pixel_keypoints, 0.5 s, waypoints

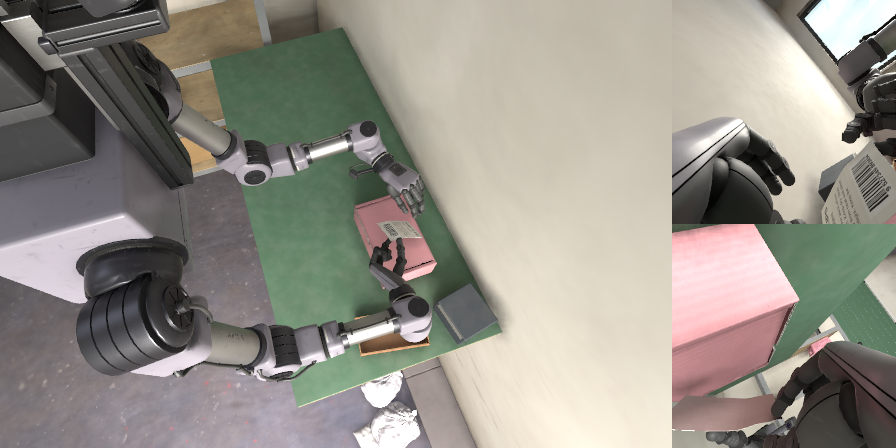R 151 49 967, 24 -93 27, -81 -4 58, 7, tips 15 31 125, 22 62 125, 5 44 74, -11 40 66, -27 38 60. L 205 -35 1004, 43 81 41, -45 -20 87, 31, tips 15 -24 124, 23 -70 125, 5 -70 125, -11 -40 66, -27 -38 59. Base. Camera 1057, -3 -44 -90

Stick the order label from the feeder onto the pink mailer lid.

R544591525560526520548525523t500500500i500500501m500500500r500500499l500500500 L557423500568477496578482504t500500500i500500499m500500500r500500500l500500500 B500500500
